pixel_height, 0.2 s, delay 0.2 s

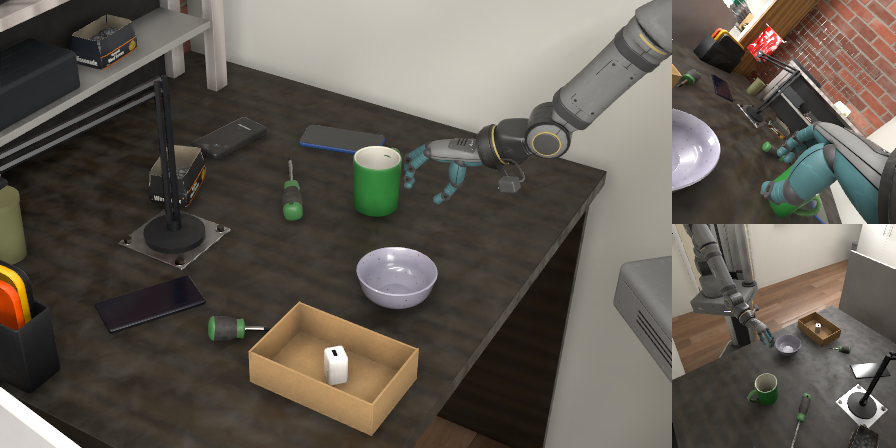R 146 835 1309, -37 92 13, -86 -39 33, 36, tips 13 15 104, 17 63 106, 4 64 105. Camera 963, 1 57 82, 100 -1 0

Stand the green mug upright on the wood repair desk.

R406145147497528493501t500499500i500500500m500500500
